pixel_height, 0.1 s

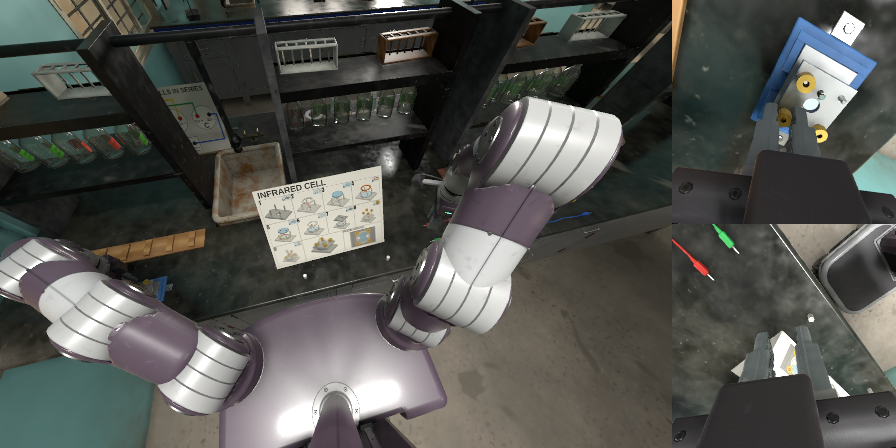R 288 553 364, 0 100 1, -27 1 -96, 24. L -678 732 233, 1 100 0, 50 -1 -86, 14. Base. Camera 786, 0 84 54, 100 0 0

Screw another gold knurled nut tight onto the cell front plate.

R432220233500500500500 L130282054500508500486 B500500500
